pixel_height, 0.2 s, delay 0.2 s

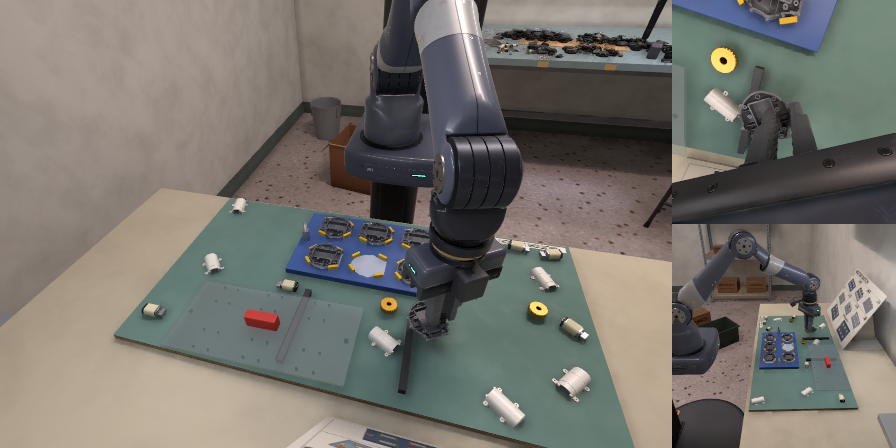R 134 412 306, 0 100 -1, 95 0 32, 16. Base. Camera 476, -2 63 77, 100 3 0

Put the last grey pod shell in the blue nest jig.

R393261067500429500484 B500500500
